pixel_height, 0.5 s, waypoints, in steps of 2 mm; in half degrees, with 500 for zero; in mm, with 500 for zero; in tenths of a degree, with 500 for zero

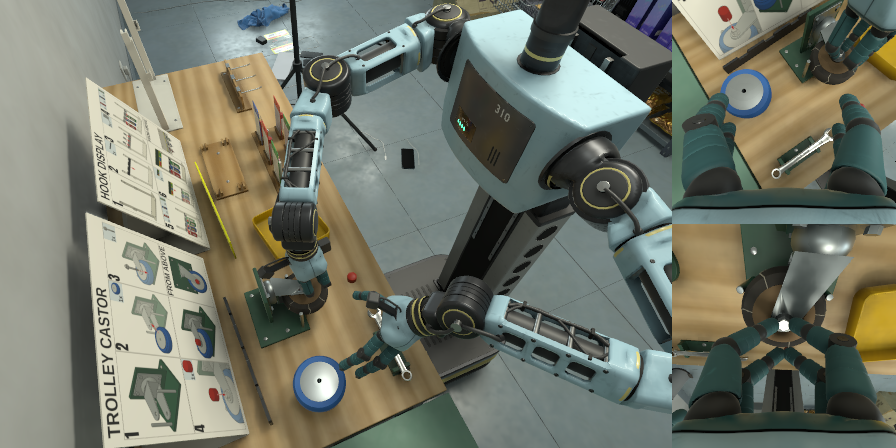R -47 769 409, 8 100 4, -46 0 89, 9, tips 19 -12 130, 19 12 131, -19 6 129, -19 -7 129. L 47 708 273, -63 77 12, 20 0 98, 112, tips 19 66 132, 19 -66 131, -19 -66 131, -19 66 131. Base. Camera 1672, 0 81 59, 100 -1 0

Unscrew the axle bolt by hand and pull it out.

R303275452500368500491t500506498i500486495m500494498r500506498 L359331482500500500499t500500500m500500500r500500501 B500500500
